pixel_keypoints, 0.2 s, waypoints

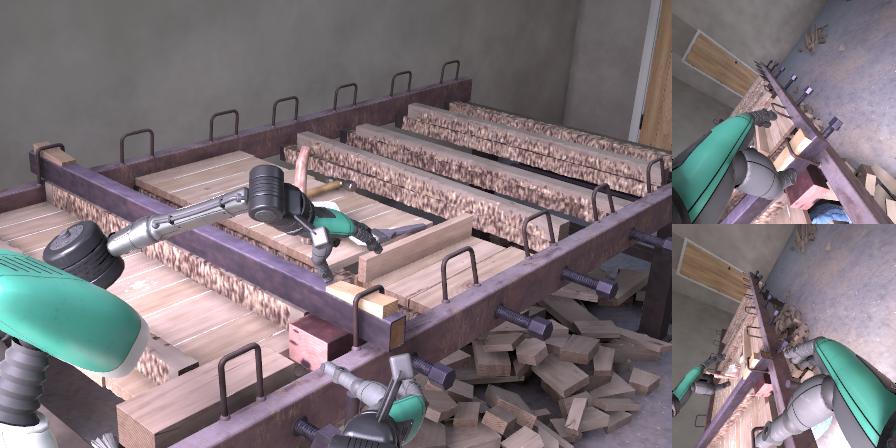R 42 192 1089, -40 -32 86, 84 24 48, 96, tips 15 -12 123, 21 106 124, 4 106 125, -13 107 122, -28 104 102. L -1 75 1364, 2 78 63, -79 40 -47, 80, tips 15 -34 124, 24 -128 112, 4 -130 119, -9 -32 71, -20 -33 66. Camera 869, 3 -92 -39

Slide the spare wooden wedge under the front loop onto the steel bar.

done
